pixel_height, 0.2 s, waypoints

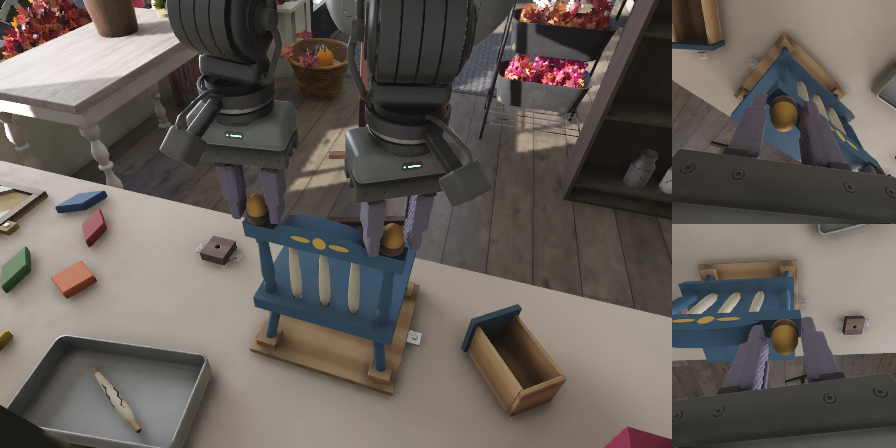R -92 317 374, 0 100 0, -98 0 18, 35. L 57 317 323, 0 100 0, -98 0 -20, 35. Base. Camera 587, 0 68 73, 100 1 0

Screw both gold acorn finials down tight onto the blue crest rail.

R257205270500445500500 L391236270500445500500 B500500500
